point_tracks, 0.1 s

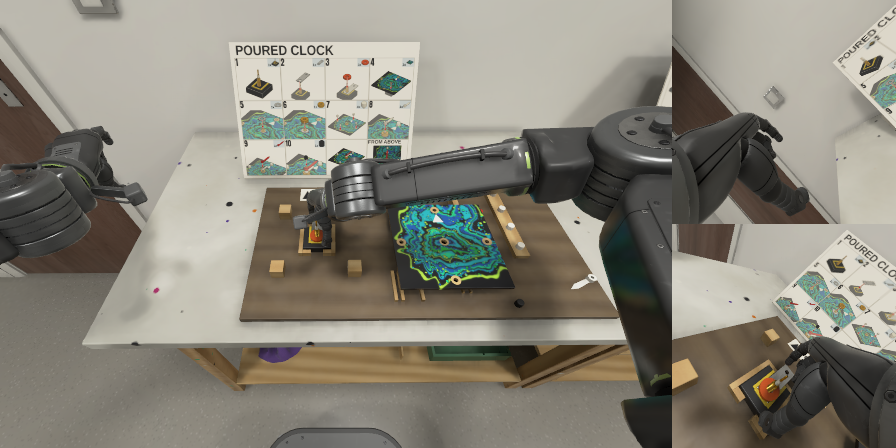R -35 6 570, -10 66 74, -35 -72 59, 46, tips 13 0 102, 13 80 103, 5 36 62, -9 34 55, -18 33 50. L -357 -97 469, -20 6 98, 29 96 0, 46, tips 12 1 102, 12 -79 103, 5 -37 62, -8 -34 55, -18 -33 51. Base. Head 0 50. Camera 499, 0 -64 -77
0: (321.4, 178.7, 0.481)
1: (322.7, 238.6, 0.551)
2: (312.1, 214.1, 0.590)
3: (0.013, 0.000, 0.102)
4: (0.013, 0.080, 0.103)
5: (0.005, 0.036, 0.062)
6: (-0.009, 0.034, 0.055)
7: (-0.018, 0.033, 0.050)
10: (60.7, 137.5, 0.352)
11: (120.2, 182.8, 0.469)
12: (108.4, 143.7, 0.469)
13: (0.012, 0.001, 0.102)
14: (0.012, -0.079, 0.103)
15: (0.005, -0.037, 0.062)
16: (-0.008, -0.034, 0.055)
17: (-0.018, -0.033, 0.051)
base: (0.000, 0.000, 0.000)
head: (-0.001, 0.873)

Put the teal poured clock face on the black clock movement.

0: (329.1, 163.0, 0.457)
1: (329.3, 227.8, 0.526)
2: (318.0, 203.1, 0.565)
10: (118.2, 124.4, 0.370)
11: (163.4, 192.4, 0.468)
12: (158.7, 159.6, 0.491)
13: (0.012, 0.000, 0.101)
15: (0.005, -0.036, 0.063)
16: (-0.008, -0.034, 0.056)
17: (-0.018, -0.033, 0.050)
head: (0.000, 0.872)
